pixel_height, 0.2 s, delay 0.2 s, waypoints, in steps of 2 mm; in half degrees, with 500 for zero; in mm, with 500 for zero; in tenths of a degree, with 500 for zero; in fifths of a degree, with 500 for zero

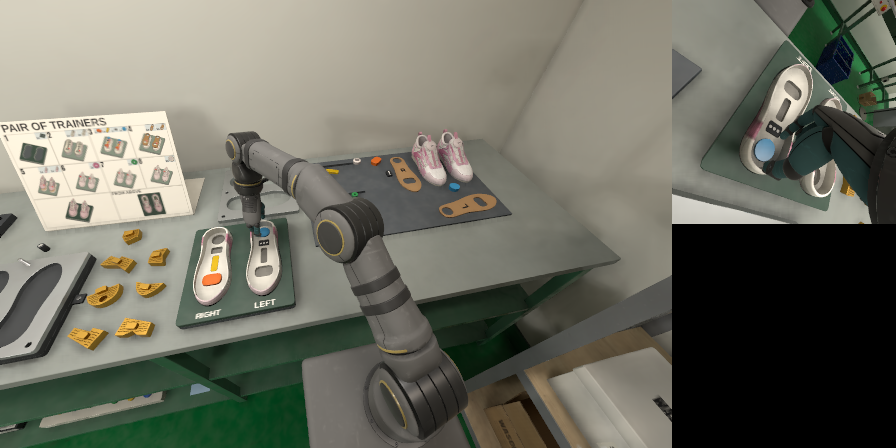R -204 503 449, -7 93 36, -8 35 -93, 24, tips 12 14 105, 13 66 106, 6 36 58. Base. Head -12 48. Camera 1391, 0 74 67, 100 0 0

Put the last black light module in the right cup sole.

R259221448501501501501t500500500i500499500m500501504 B500499500
